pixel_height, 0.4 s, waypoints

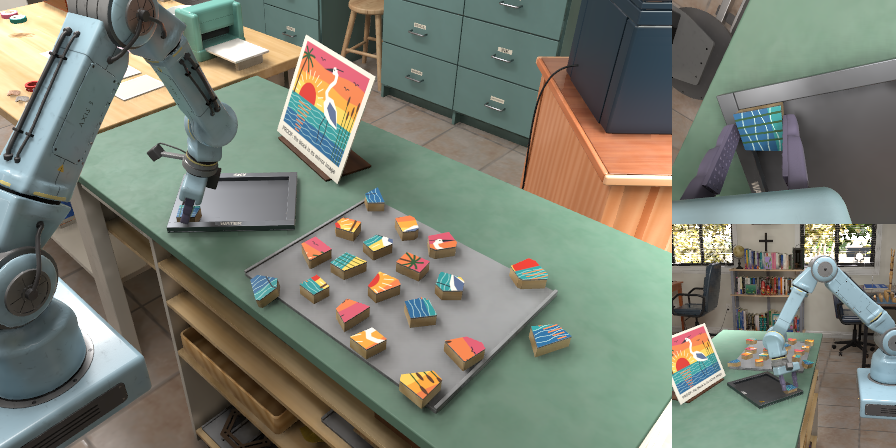R -307 721 1065, -34 94 0, -2 0 100, 46. Base. Camera 754, 0 59 81, 100 1 0

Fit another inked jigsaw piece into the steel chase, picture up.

R188195050500500500500 B500500500
